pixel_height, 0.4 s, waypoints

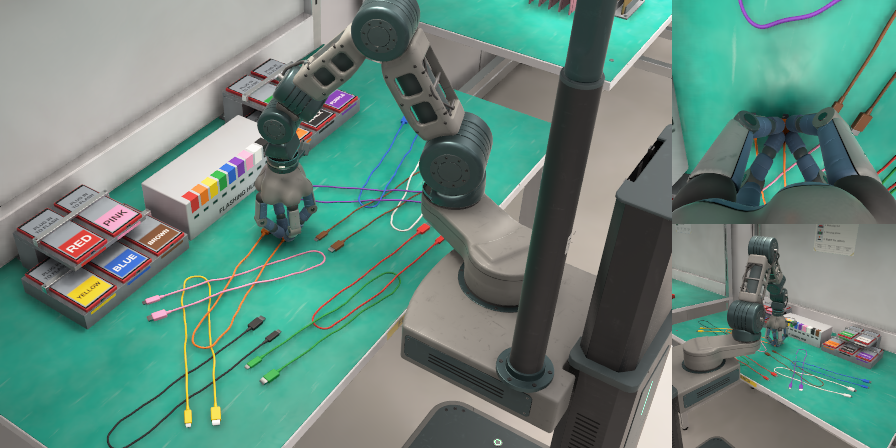R -103 1181 1389, 0 100 0, 38 0 -92, 9, tips 0 -12 156, 16 0 156, 0 15 156, -12 0 155. Base. Camera 1201, 0 64 77, 100 0 0

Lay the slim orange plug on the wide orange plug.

R269224037500500500492t500503498i493500496m500491496r507500497 B500500500
